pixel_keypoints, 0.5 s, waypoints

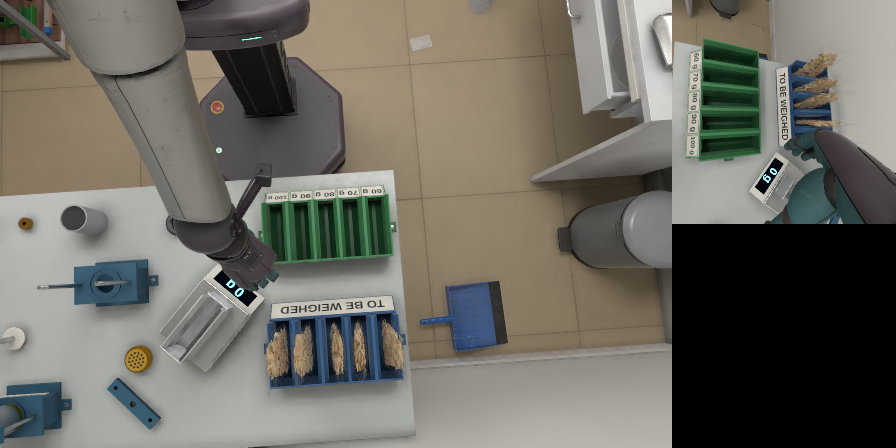R -163 40 782, -45 -7 89, 69 60 40, 96, tips 15 -12 123, 21 106 124, 4 106 125, -13 107 122, -28 104 102. Base. Camera 1037, 0 -10 -99

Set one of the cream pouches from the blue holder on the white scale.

R432628427458571491443674414i500500500m500500500r500500500 B500500500
